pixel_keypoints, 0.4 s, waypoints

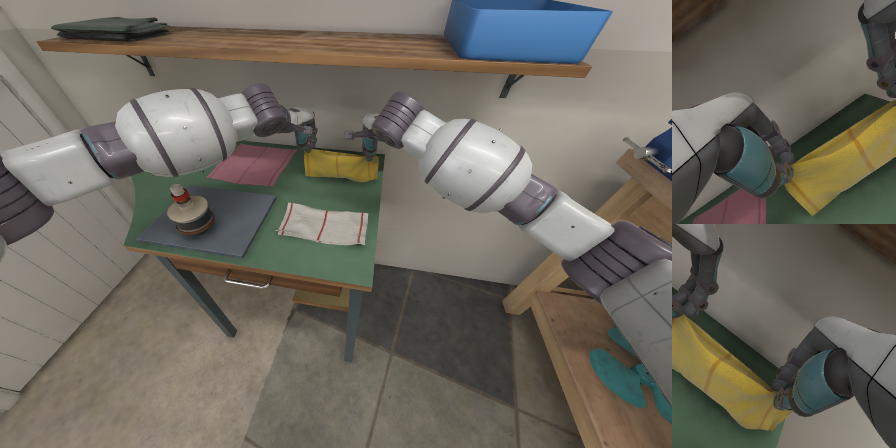R 101 -218 746, -1 43 90, -1 -90 43, 0, tips 20 48 155, 31 66 155, 5 66 156. L -89 -247 773, 9 44 90, -28 87 -40, 0, tips 22 -53 151, 31 -70 154, 6 -68 152. Base. Head 2 46. Camera 1239, 0 -70 -72

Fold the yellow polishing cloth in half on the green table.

R537353488531407484530395491t504529489i498483493m501489495 L462342487468394486470387487t501487494i499513495m500501499 B500500500
